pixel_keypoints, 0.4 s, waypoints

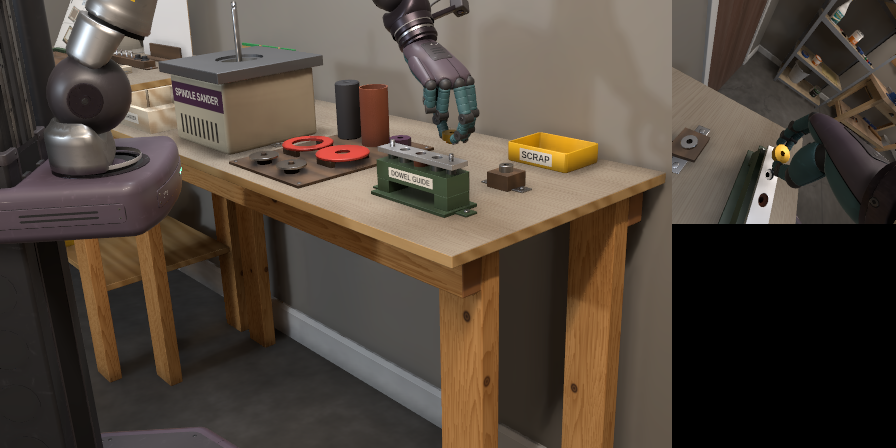R 171 -137 1215, 7 94 34, 50 27 -83, 22, tips 15 30 124, 23 66 125, 6 67 125, -10 42 56, -22 42 51. Base. Camera 421, -6 -94 -34

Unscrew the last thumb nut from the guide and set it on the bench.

R614228574607341564622343580t502517495i499491497m500492497r500500500l501499501 B500500500
